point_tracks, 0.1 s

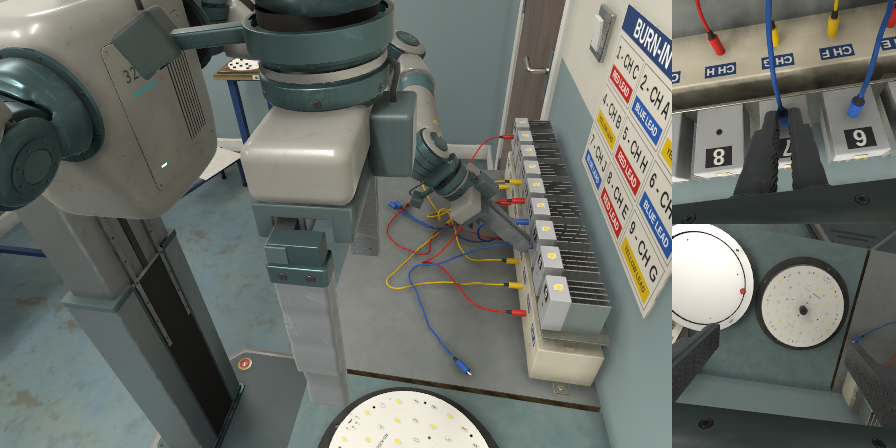R 10 59 321, 9 78 62, 21 -63 75, 128. L 349 32 808, 77 59 25, 23 -63 74, 11. Base. Camera 720, -9 -78 -62
0: (333.3, 163.5, 0.247)
1: (326.0, 393.6, 0.266)
2: (364.6, 237.4, 0.377)
10: (477.0, 201.9, 0.778)
11: (520.2, 234.8, 0.820)
12: (521.7, 245.6, 0.797)
base: (0.000, 0.000, 0.000)

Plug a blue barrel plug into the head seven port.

0: (333.5, 163.4, 0.247)
1: (326.1, 393.6, 0.266)
2: (364.7, 237.5, 0.377)
10: (477.1, 201.8, 0.778)
11: (520.1, 232.9, 0.824)
12: (522.0, 247.6, 0.793)
